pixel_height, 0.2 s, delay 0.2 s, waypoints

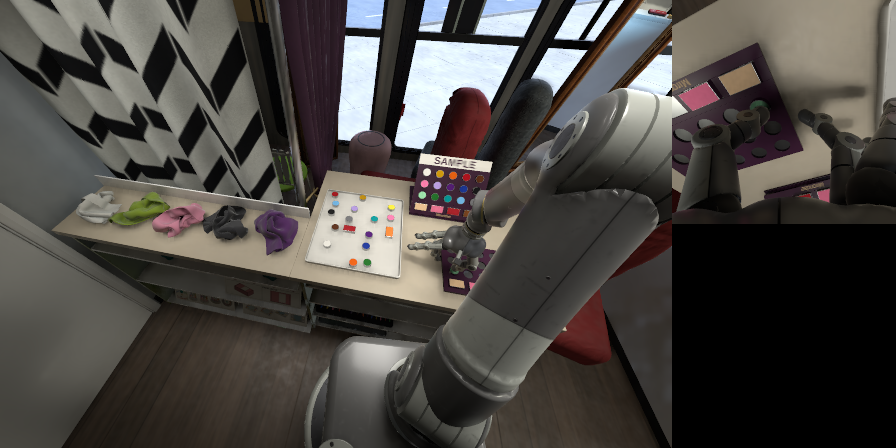R 380 725 414, -4 100 3, -81 -4 58, 39, tips 0 -32 176, 30 124 157, 0 30 178, -30 123 159. Base. Camera 771, 0 78 62, 100 0 0

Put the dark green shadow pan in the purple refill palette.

R431257066501500502499t500500500i500499501m500499499r500502498 B500500500
